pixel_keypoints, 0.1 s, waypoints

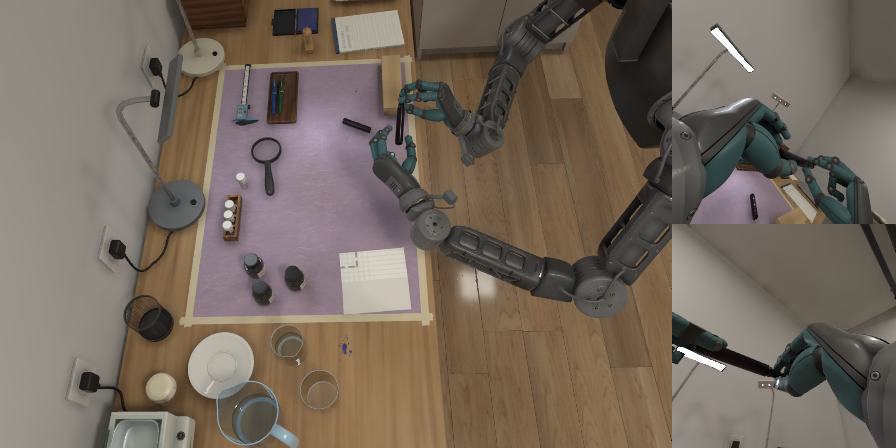R 157 -282 1258, -98 -13 15, -3 -64 -77, 8, tips 15 33 124, 25 54 126, 6 58 124, -10 43 56. L 135 -191 1206, 16 -85 50, 92 31 23, 35, tips 15 -22 125, 24 -72 125, 6 -72 125, -10 -40 66. Base. Camera 1243, -7 -47 -88

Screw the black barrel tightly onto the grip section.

R620322500567320497568309502t503514496i497490496m500497499r500500500 L554434499574368488546368510t500501500r500500500 B500500500
